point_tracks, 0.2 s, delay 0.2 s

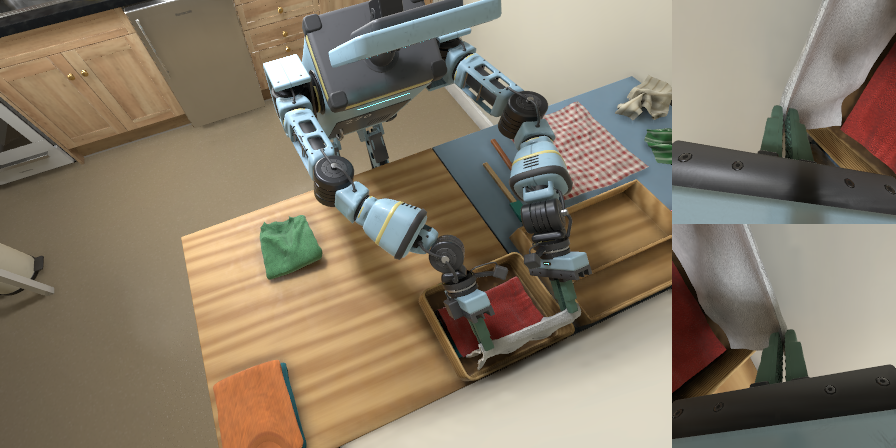R 319 253 677, 40 92 2, 3 1 -100, 5. L 518 183 706, 28 96 2, -27 6 96, 6. Base. Camera 1704, -5 -47 -88
0: (462.3, 290.2, 0.674)
1: (481.5, 339.1, 0.689)
2: (487.4, 343.7, 0.664)
10: (552.6, 253.5, 0.704)
11: (561.7, 304.0, 0.718)
12: (572.8, 306.2, 0.694)
base: (0.000, 0.000, 0.000)

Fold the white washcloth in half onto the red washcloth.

0: (462.2, 290.2, 0.674)
1: (481.2, 339.1, 0.690)
2: (487.5, 343.9, 0.663)
10: (552.7, 253.5, 0.704)
11: (561.6, 303.9, 0.719)
12: (573.4, 306.2, 0.693)
